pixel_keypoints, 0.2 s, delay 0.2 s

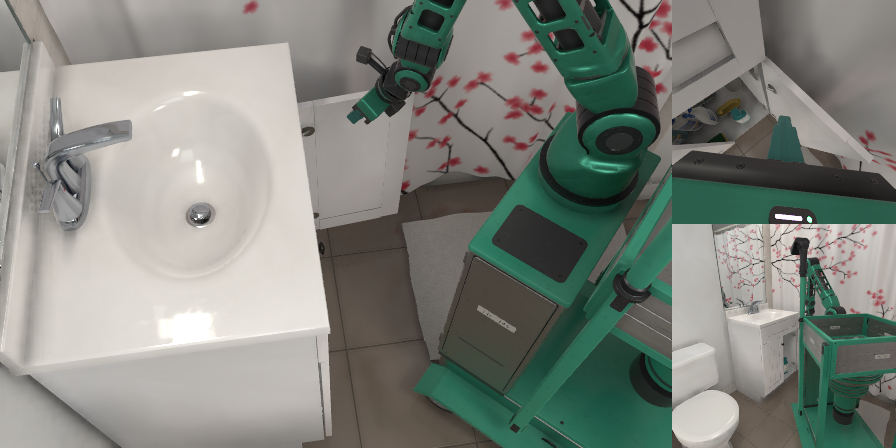R 41 -238 1452, -39 17 91, 63 -67 40, 0. Camera 1821, 0 -52 -86

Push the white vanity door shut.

R538251514515283516521276515
